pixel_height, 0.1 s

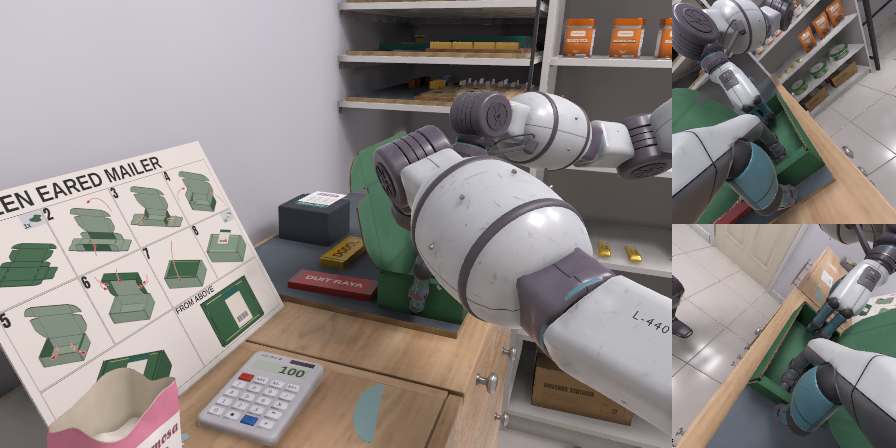R 227 374 979, 0 94 34, -44 31 -84, 13, tips 21 40 152, 30 73 152, 6 75 152. L 138 373 793, -13 99 5, -42 -1 -91, 32, tips 21 -31 153, 30 -84 155, 6 -84 155. Base. Camera 422, 0 31 95, 100 -1 0

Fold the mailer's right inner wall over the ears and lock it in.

R456247053488498505498t500502500i500500500m500501500 L422292048500500500499t500500500i500500500m500500500 B500500500
